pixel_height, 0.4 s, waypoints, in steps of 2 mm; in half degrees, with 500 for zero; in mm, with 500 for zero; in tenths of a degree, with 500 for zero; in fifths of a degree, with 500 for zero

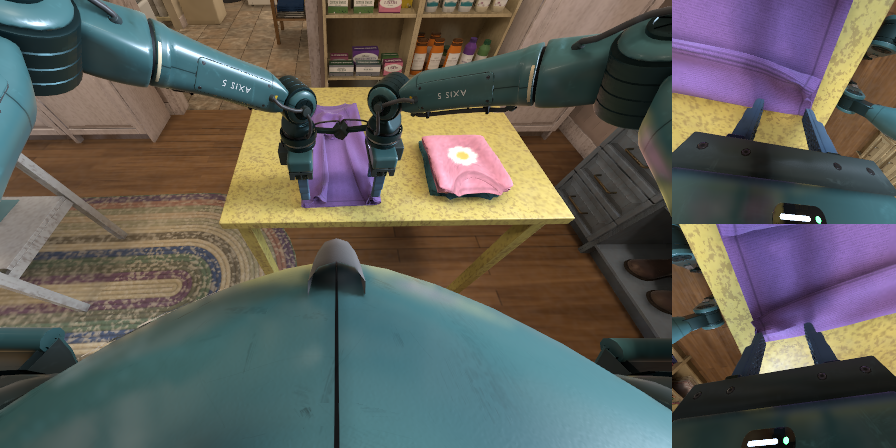R 92 442 419, -1 100 0, -6 0 100, 55. L -72 444 411, 0 100 -1, 4 -1 -100, 55. Base. Head 0 56. Camera 1281, 0 83 56, 100 0 0

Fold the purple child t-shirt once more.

R370185412500500500500 L307188411 B500500500
